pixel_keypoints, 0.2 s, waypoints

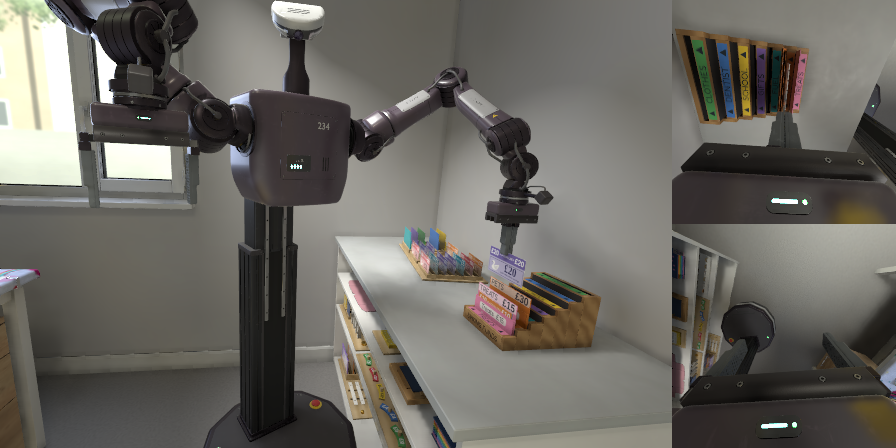R -270 -38 470, -5 98 19, -81 8 -58, 110. L 431 66 832, -4 98 20, -99 -1 -15, 0. Base. Camera 1198, 4 -98 -19

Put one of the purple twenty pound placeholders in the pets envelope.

R306327501 L677471487666542486674542486 B500500500
